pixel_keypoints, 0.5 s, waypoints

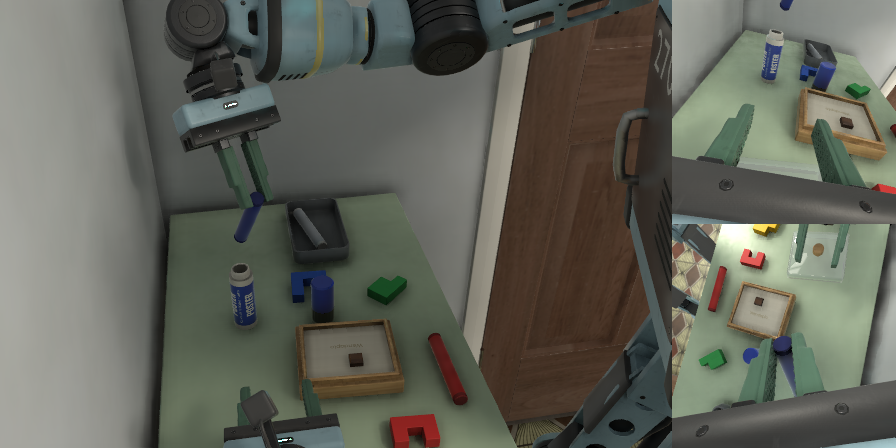R -98 -34 787, 32 94 9, -83 33 -46, 16. L -64 189 723, -16 -34 93, 99 -9 13, 56. Base. Camera 1405, -1 -82 -57

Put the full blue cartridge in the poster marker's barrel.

R402299583415427512398429531 L419730654 B500500500
